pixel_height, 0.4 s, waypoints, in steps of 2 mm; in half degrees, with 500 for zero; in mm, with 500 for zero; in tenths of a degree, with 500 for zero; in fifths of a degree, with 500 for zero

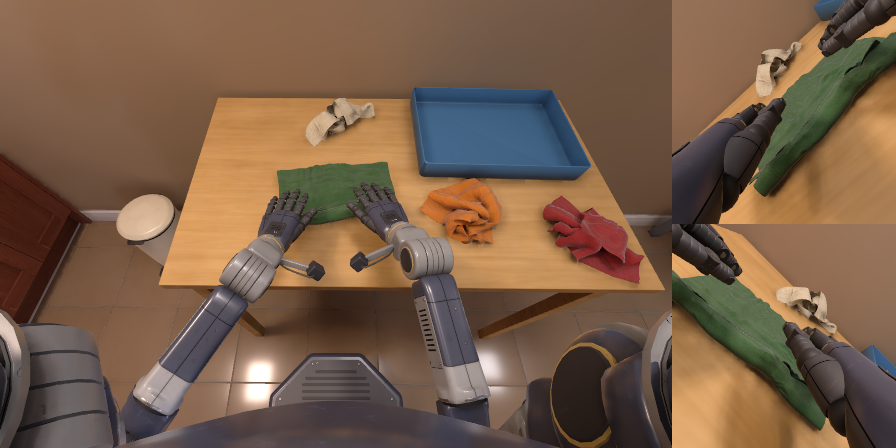R 85 622 346, -7 97 24, -28 -25 93, 29, tips 55 104 74, 27 143 97, 4 153 102, -18 145 97, -40 123 85. L -98 623 325, 4 97 25, -16 26 -95, 30, tips 56 -104 75, 27 -143 97, 4 -153 102, -18 -145 97, -40 -123 85. Base. Head 0 60. Camera 1521, 0 87 50, 100 0 0

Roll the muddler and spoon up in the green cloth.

R366236432511489504499t500500500i500501500r500500500l500499500 L300245432511495498501t500500500i500500500m500500500 B500500500
